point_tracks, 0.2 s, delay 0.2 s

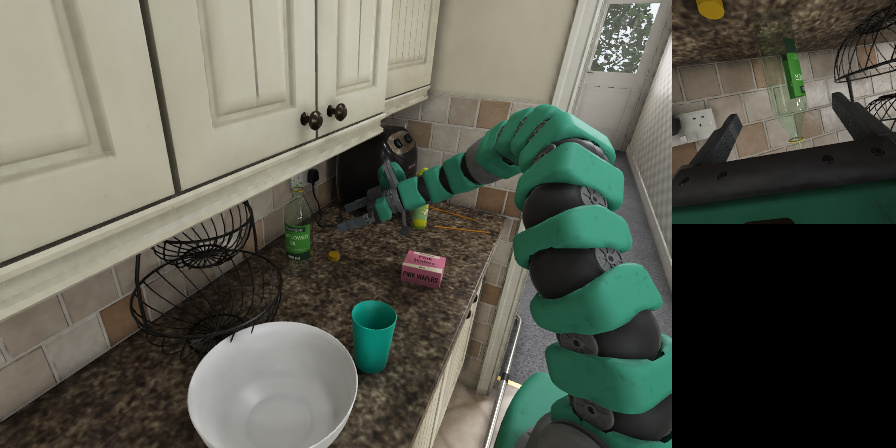R 27 -19 1010, -89 30 33, -18 44 -88, 110. Camera 624, 2 -89 -46
0: (388.5, 200.9, 0.970)
1: (349.0, 205.7, 1.067)
2: (341.3, 227.0, 0.953)

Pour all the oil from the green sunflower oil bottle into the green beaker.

done
